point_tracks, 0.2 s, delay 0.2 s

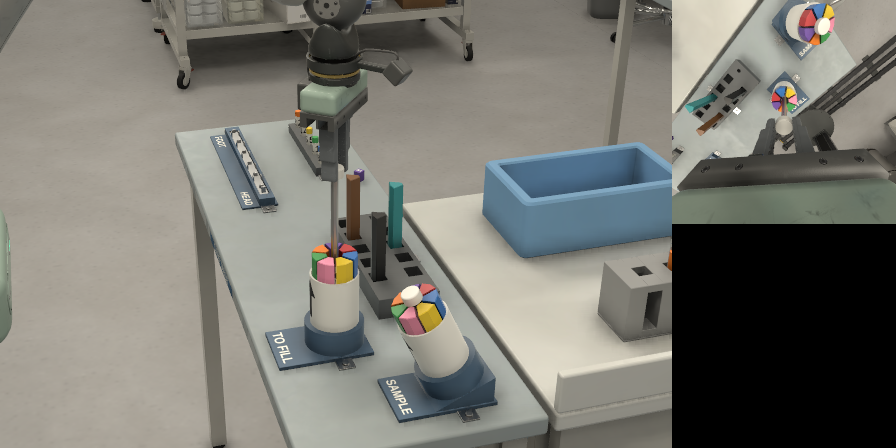R -1 -74 1374, 0 88 47, -39 44 -81, 23. Base. Camera 859, 0 -88 -47
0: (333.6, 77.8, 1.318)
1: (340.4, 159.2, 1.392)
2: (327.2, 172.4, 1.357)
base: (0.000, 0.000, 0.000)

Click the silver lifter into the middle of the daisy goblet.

0: (333.6, 92.3, 1.327)
1: (337.0, 175.9, 1.392)
2: (331.0, 182.1, 1.376)
